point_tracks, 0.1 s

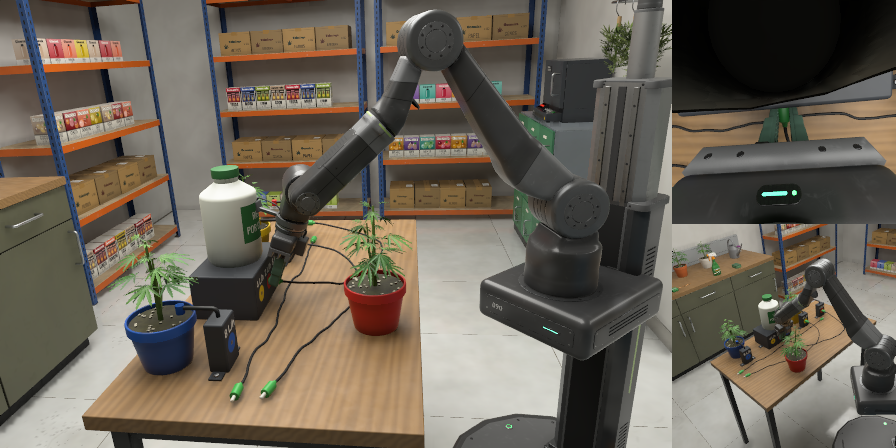R -134 120 1106, -28 89 36, 14 -33 93, 14. Base. Camera 513, -5 -95 -32
0: (288.3, 229.2, 1.063)
1: (272.8, 280.5, 1.090)
2: (276.8, 273.9, 1.122)
base: (0.000, 0.000, 0.000)

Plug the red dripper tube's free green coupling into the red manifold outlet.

0: (288.6, 229.3, 1.063)
1: (272.5, 281.7, 1.085)
2: (277.7, 273.0, 1.127)
